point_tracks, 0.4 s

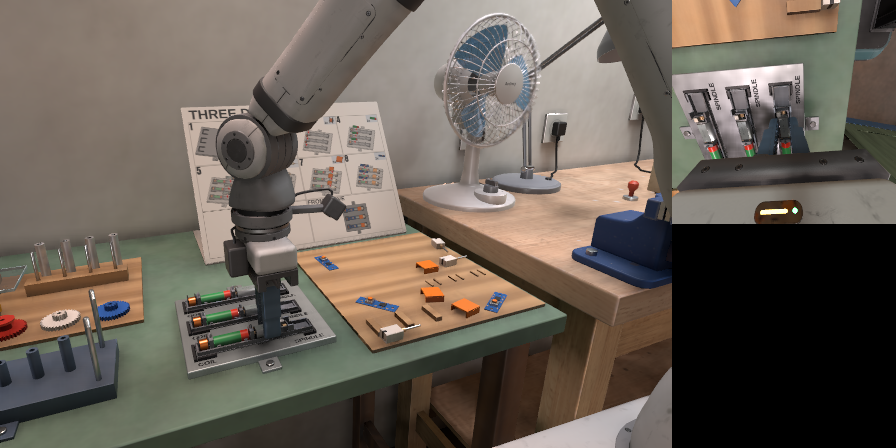R -85 124 555, 0 94 33, 40 30 -86, 16. Camera 1172, 0 -94 -33
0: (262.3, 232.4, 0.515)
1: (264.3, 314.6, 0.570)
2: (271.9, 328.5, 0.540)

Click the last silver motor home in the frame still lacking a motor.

0: (263.3, 234.7, 0.517)
1: (263.2, 314.5, 0.577)
2: (273.5, 333.2, 0.536)
